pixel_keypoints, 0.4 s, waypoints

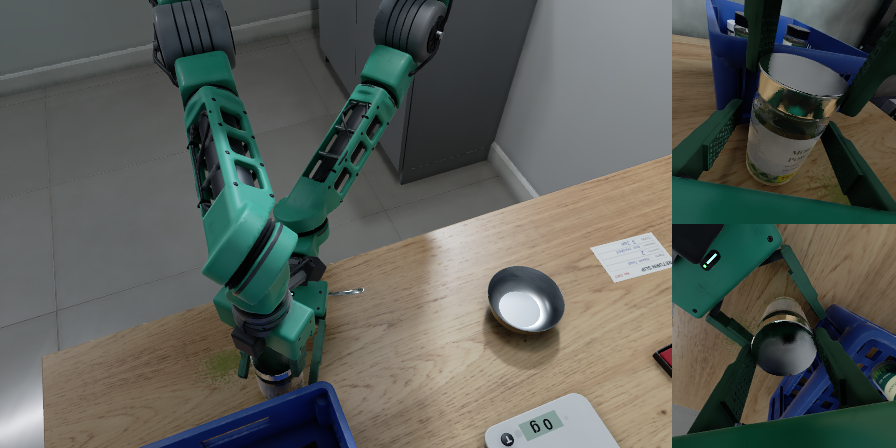R -83 177 708, 1 61 79, 87 38 -31, 64. L -82 215 746, -11 91 -40, -99 -9 8, 90. Base. Camera 781, -1 -61 -79

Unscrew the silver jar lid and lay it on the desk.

R428622487417670486462706491 L474528544429636546501644548 B500500500
